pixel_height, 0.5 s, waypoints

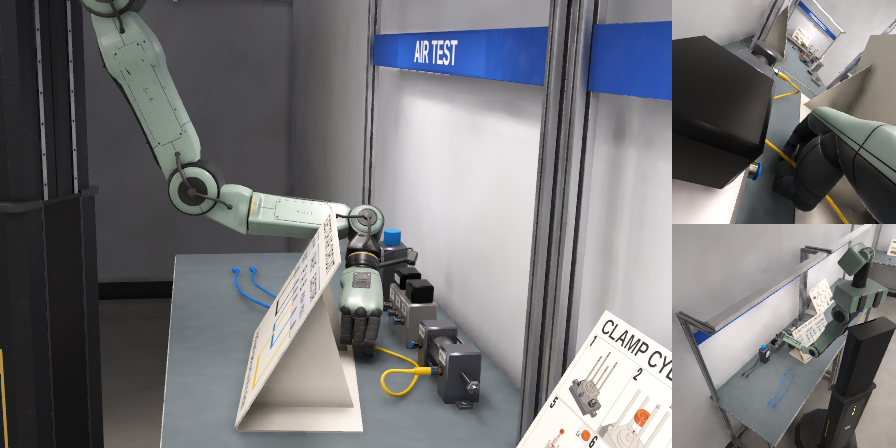R 73 566 1462, -1 100 -9, -9 -9 -99, 0, tips 22 43 129, 25 63 131, 8 52 89, -13 48 79. Base. Camera 565, 1 21 98, 100 -3 0

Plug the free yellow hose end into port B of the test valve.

R367348011500502500500t501511496i502490495m500500496r500500497 B500500500
